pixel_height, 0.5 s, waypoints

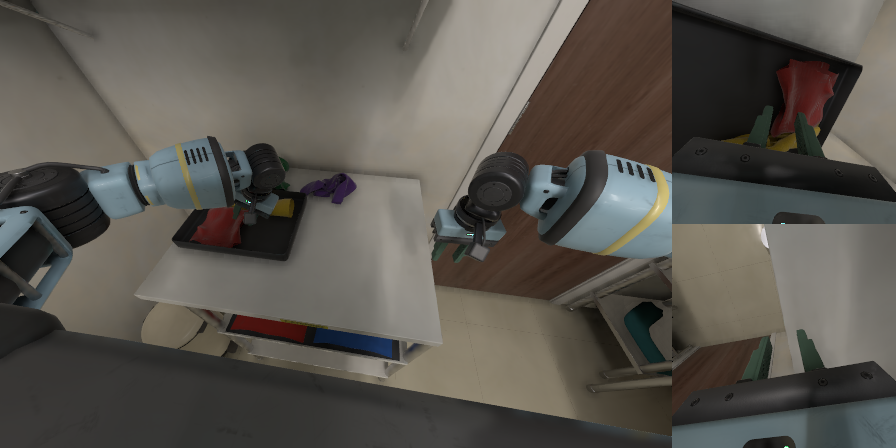R 248 429 272, -1 100 0, -99 -1 11, 36. L -252 457 411, -50 86 9, -85 -51 13, 32. Base. Head 8 50. Camera 519, 0 76 65, 100 0 0

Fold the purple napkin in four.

R445255090500500500500 L247206102500501472504 B500500500
